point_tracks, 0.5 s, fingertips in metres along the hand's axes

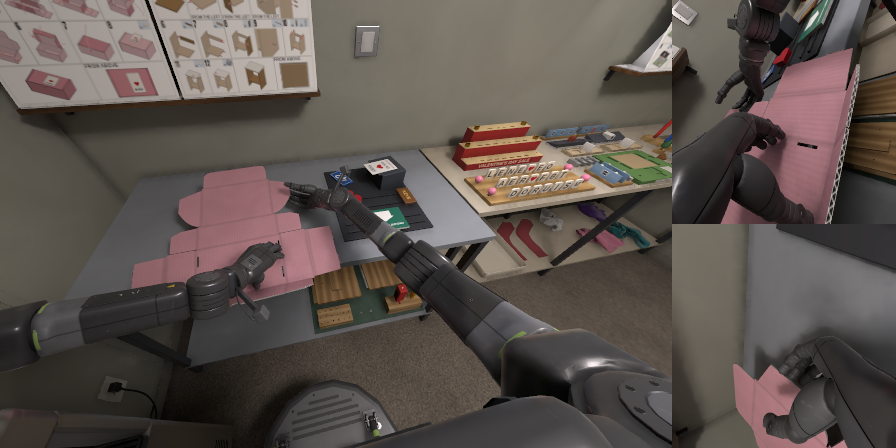R -158 -127 773, -96 -29 2, 0 7 100, 50, tips 15 14 124, 21 80 125, 4 80 125, -13 80 121, -27 82 109. L -191 131 641, -9 37 93, -52 78 -36, 92, tips 16 7 124, 21 -99 126, 4 -99 125, -12 -100 122, -28 -100 105. Base. Head -12 44. Camera 1380, 1 -68 -73
0: (322.5, 196.1, 0.771)
1: (287.1, 183.7, 0.738)
2: (291.2, 188.5, 0.808)
3 thumb: (0.015, 0.014, 0.124)
4 index: (0.021, 0.080, 0.125)
5 middle: (0.004, 0.080, 0.125)
6 ring: (-0.013, 0.080, 0.121)
7 little: (-0.027, 0.082, 0.109)
10: (258.7, 259.7, 0.529)
11: (255.6, 285.9, 0.621)
12: (280.0, 252.6, 0.661)
13 thumb: (0.016, 0.007, 0.124)
14 index: (0.021, -0.099, 0.126)
15 middle: (0.004, -0.099, 0.125)
16 ring: (-0.012, -0.100, 0.122)
17 little: (-0.028, -0.100, 0.105)
base: (0.000, 0.000, 0.000)
head: (-0.209, 0.777)

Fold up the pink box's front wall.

0: (317.1, 190.4, 0.751)
1: (279.1, 182.8, 0.720)
2: (284.8, 186.5, 0.791)
3 thumb: (0.014, 0.014, 0.124)
4 index: (0.021, 0.080, 0.126)
6 ring: (-0.013, 0.080, 0.122)
10: (258.1, 251.4, 0.545)
11: (255.2, 284.7, 0.621)
12: (280.2, 253.0, 0.673)
13 thumb: (0.015, 0.006, 0.125)
14 index: (0.021, -0.099, 0.125)
16 ring: (-0.013, -0.101, 0.122)
17 little: (-0.028, -0.100, 0.104)
